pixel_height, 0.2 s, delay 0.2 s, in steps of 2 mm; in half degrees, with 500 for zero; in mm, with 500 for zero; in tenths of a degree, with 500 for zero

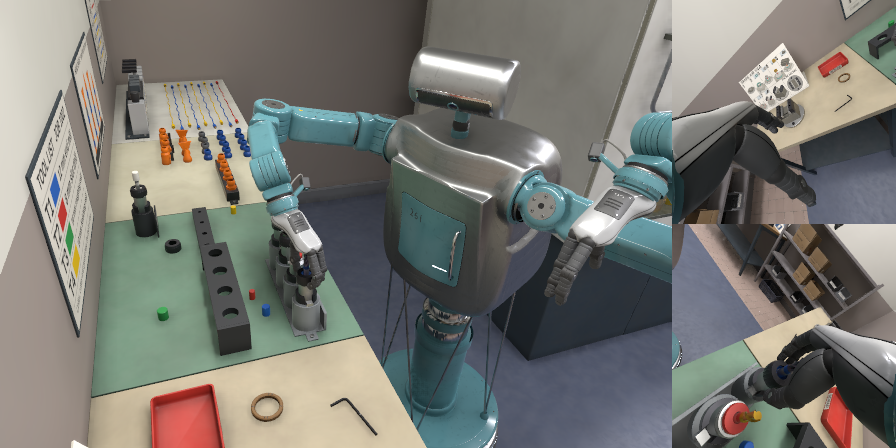R -39 618 807, 0 100 0, 61 0 -80, 47, tips 15 16 125, 23 78 126, 6 78 126. L 365 422 566, 0 100 0, 77 0 63, 96, tips 15 12 123, 21 -106 124, 4 -106 125. Base. Camera 1604, 2 52 85, 100 -4 0

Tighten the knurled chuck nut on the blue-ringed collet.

R305274492500399500501t500500500i500500500m500500500 L576275590 B500500500
